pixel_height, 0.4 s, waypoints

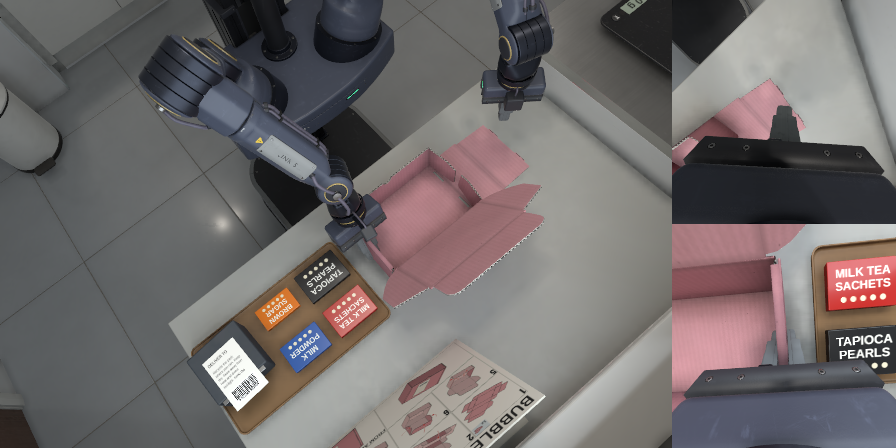R -71 1025 336, 24 92 -31, -79 -1 -62, 9. L 219 960 603, 0 100 0, 100 0 -3, 0. Base. Camera 1051, -13 92 36, 99 14 0

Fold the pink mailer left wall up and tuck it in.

R371251019500500501491 L509118076500465500500 B500500500
